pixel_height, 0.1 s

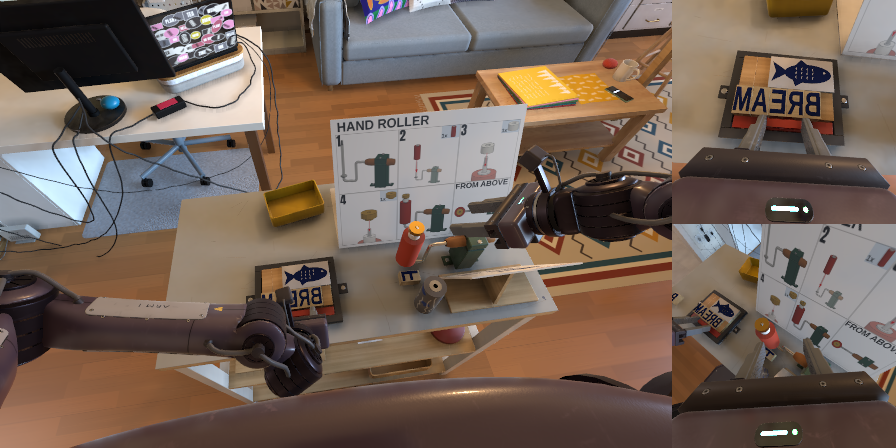R 234 477 335, -50 74 45, 67 1 74, 54. L -79 662 222, -9 77 63, 99 0 14, 50. Base. Head -8 56. Camera 694, 0 83 56, 100 0 0

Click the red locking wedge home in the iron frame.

R466217216500500500500 L298315018497500500490 B500500500
